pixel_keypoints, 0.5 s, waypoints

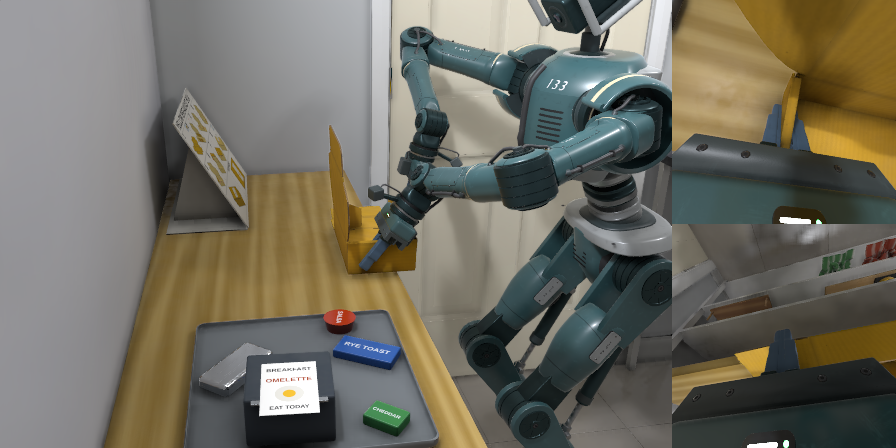R 171 -44 1662, -24 91 33, 14 37 -92, 0. L 60 77 1404, -60 77 23, -12 -37 92, 9. Base. Camera 1425, -1 -93 -38

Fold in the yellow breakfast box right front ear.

R547404507540476499543480494 L565490502528554499529561503 B500500500
